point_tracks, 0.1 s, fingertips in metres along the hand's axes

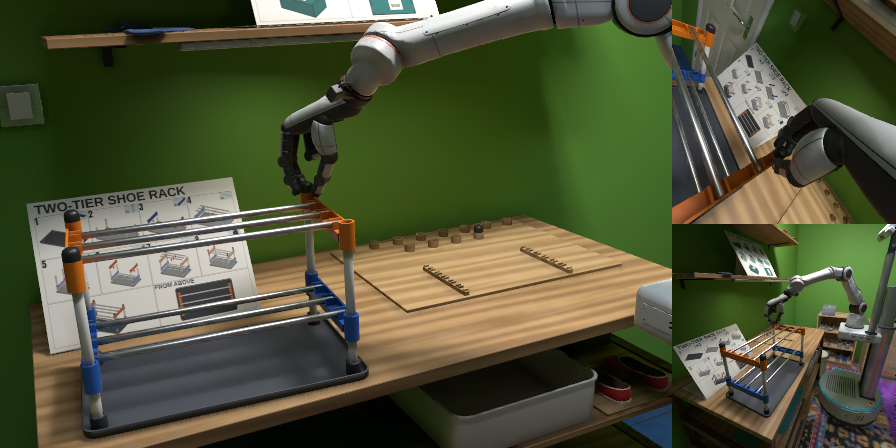R -52 -72 1321, -3 93 36, -81 -23 54, 14, tips 21 48 176, 34 86 178, 9 81 177, -15 61 80, -32 60 73. Base. Camera 602, -4 -96 -29
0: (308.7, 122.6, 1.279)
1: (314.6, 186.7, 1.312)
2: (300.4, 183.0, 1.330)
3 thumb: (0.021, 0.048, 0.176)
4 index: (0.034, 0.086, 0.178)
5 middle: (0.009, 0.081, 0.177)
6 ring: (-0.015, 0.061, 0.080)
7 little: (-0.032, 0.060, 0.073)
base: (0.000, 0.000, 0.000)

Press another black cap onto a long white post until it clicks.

0: (308.5, 119.5, 1.277)
1: (311.6, 183.0, 1.315)
2: (303.2, 180.9, 1.325)
3 thumb: (0.024, 0.075, 0.166)
4 index: (0.031, 0.071, 0.173)
5 middle: (0.008, 0.068, 0.171)
6 ring: (-0.015, 0.062, 0.079)
7 little: (-0.031, 0.060, 0.073)
